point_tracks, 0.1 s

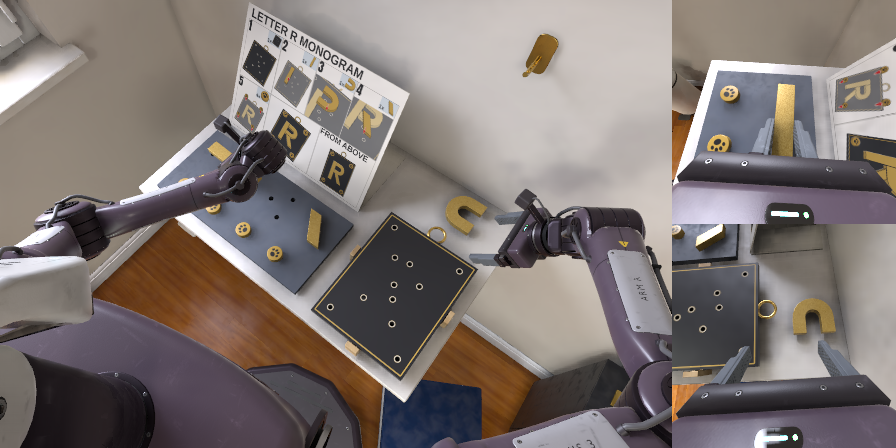R 311 30 903, -43 5 90, 60 -72 33, 96. L -235 -145 1022, -48 -5 87, 65 -69 32, 27. Base. Camera 906, -2 -44 -90
0: (538.3, 236.2, 0.795)
1: (474.2, 259.3, 0.884)
2: (502.1, 217.3, 0.922)
10: (249.0, 155.5, 0.917)
11: (240.0, 153.2, 1.029)
12: (225.2, 166.2, 1.014)
base: (0.000, 0.000, 0.000)

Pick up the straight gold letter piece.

0: (538.4, 236.3, 0.795)
1: (474.3, 259.5, 0.884)
2: (502.2, 217.4, 0.922)
10: (257.4, 166.9, 0.900)
11: (247.0, 164.3, 1.011)
12: (239.7, 169.5, 1.005)
